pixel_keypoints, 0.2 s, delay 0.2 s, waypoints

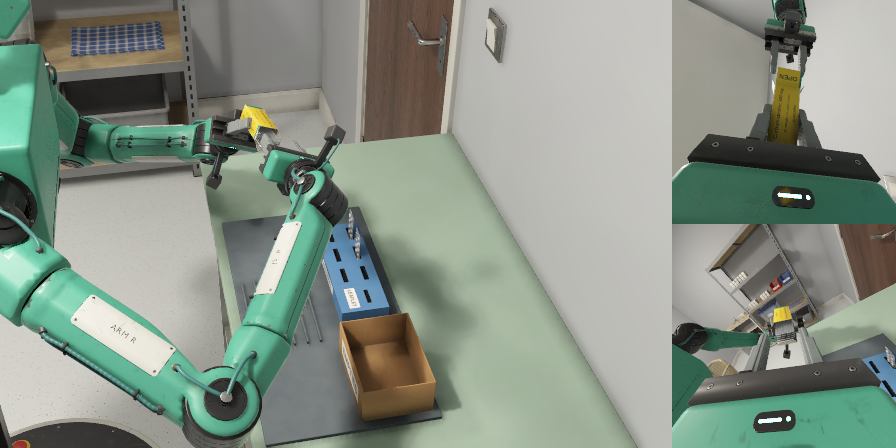R -97 -137 1609, -34 -48 81, 86 18 47, 44. L -143 -179 1703, 51 -7 -85, 85 15 50, 36. Base. Camera 1214, 2 -79 -61

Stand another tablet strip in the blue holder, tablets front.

R460414523420362519453372519 L395368500433357499409349501 B500500500
